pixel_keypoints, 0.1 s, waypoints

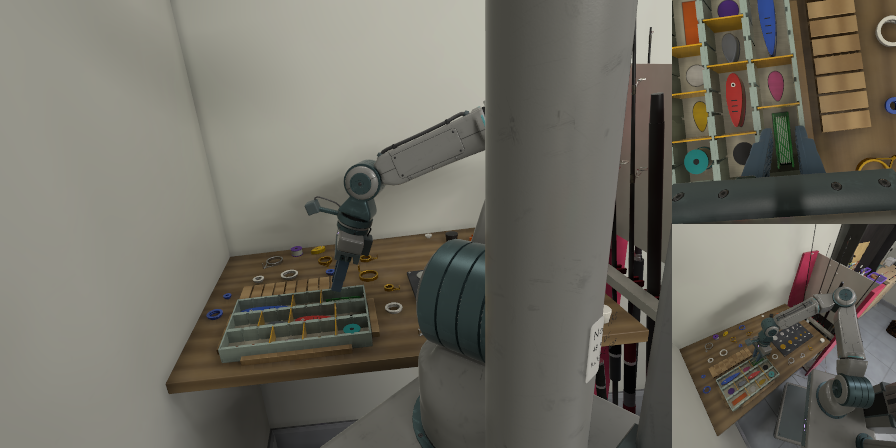R 3 119 891, -24 90 35, 2 -36 93, 24. Base. Camera 485, -12 -93 -35

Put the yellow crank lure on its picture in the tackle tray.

R510490510494573520499557517
